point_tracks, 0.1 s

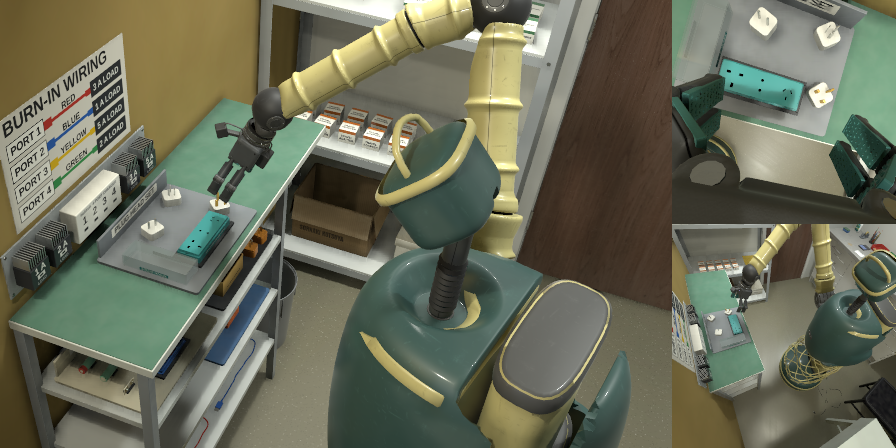R -236 -96 1720, -47 59 66, 32 -58 75, 112. Base. Camera 1203, 9 -77 -63
0: (250.3, 144.0, 1.641)
1: (215.7, 196.0, 1.670)
2: (240.7, 164.0, 1.769)
base: (0.000, 0.000, 0.000)

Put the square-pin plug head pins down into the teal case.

0: (252.5, 144.3, 1.647)
1: (220.9, 191.0, 1.688)
2: (236.0, 168.1, 1.757)
